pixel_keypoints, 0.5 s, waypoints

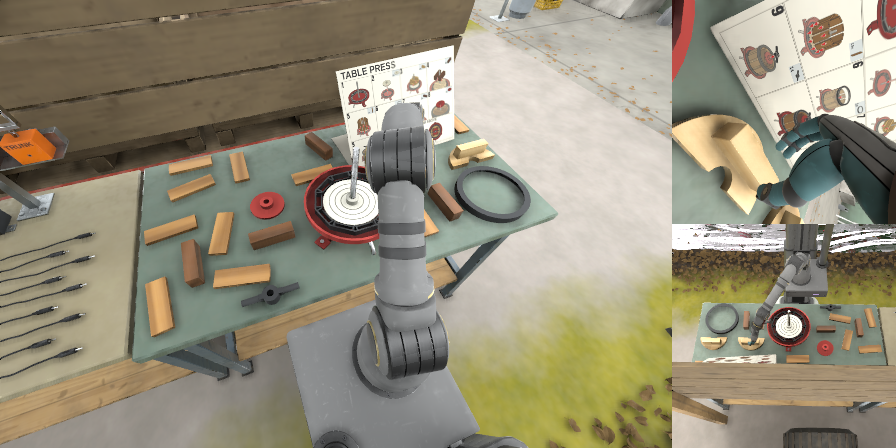R 227 -218 837, 51 52 69, -24 -69 69, 42, tips 13 12 105, 20 67 106, 6 66 105. Base. Camera 654, 0 -57 -82

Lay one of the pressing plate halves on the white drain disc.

R555367545572414545566402536t500500500i500500500m500500500
